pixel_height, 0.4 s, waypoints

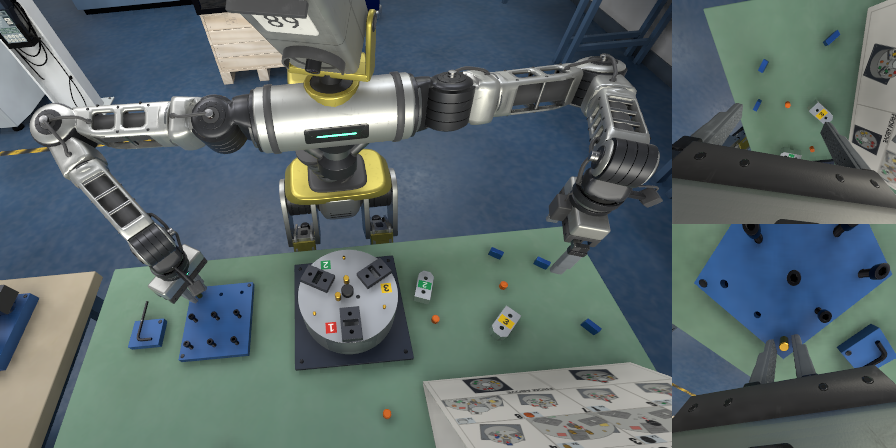R -368 719 335, -1 100 0, -44 0 -90, 23. L 392 575 356, 0 100 0, -28 0 -96, 110. Base. Camera 757, -5 81 58, 100 6 0

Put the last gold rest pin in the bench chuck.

R195290044500500500477 L555240182 B500500500
